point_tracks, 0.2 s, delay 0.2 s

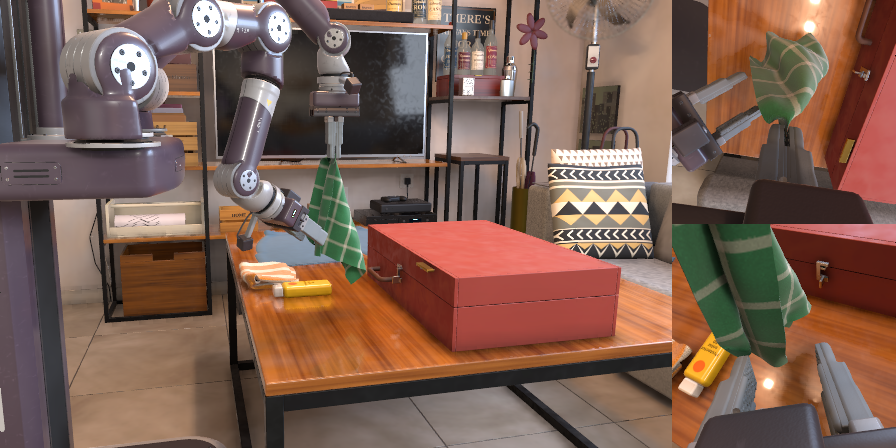R -53 22 1172, 56 46 69, 72 14 -68, 50. L -4 -150 1183, -1 98 18, 97 -4 23, 2. Base. Camera 423, 0 -98 -18
0: (272.2, 206.1, 1.089)
1: (298.1, 231.5, 1.195)
2: (321.4, 236.5, 1.148)
10: (333.3, 92.2, 1.161)
11: (338.0, 151.2, 1.186)
12: (327.7, 151.3, 1.181)
base: (0.000, 0.000, 0.000)

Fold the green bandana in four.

10: (333.3, 92.2, 1.161)
11: (337.8, 151.2, 1.186)
12: (328.0, 151.3, 1.181)
